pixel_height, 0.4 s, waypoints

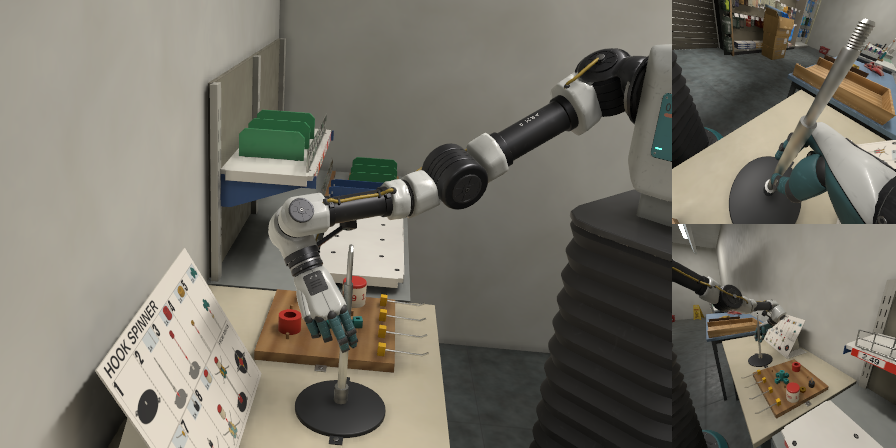R 51 635 1097, 35 93 9, 26 0 -97, 19, tips 15 30 124, 24 63 125, 6 64 125, -10 40 66, -21 40 59. Base. Camera 764, 2 35 93, 100 -6 0

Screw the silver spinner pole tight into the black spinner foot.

R344337129500506500489t500501500i500492500m500490500r500500500l500499501 B500500500
